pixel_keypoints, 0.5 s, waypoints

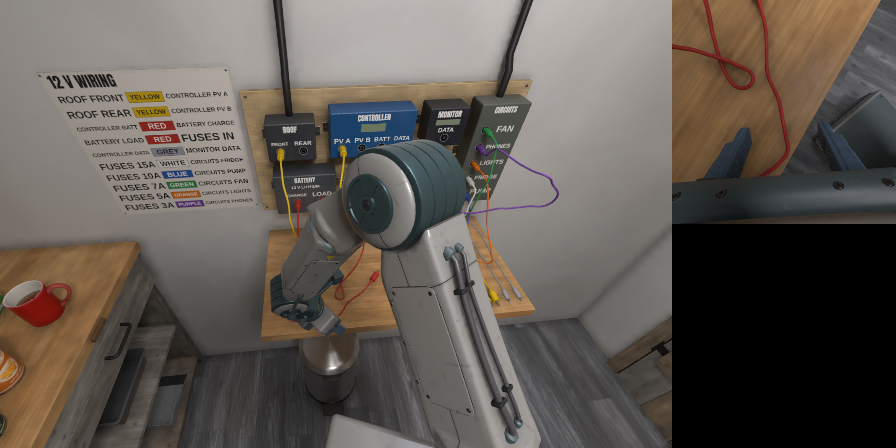R -15 236 762, 33 46 82, 66 51 -55, 70. Base. Head 15 43. Camera 1577, 0 -73 -68

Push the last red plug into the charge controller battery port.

R474616485482617488505653487
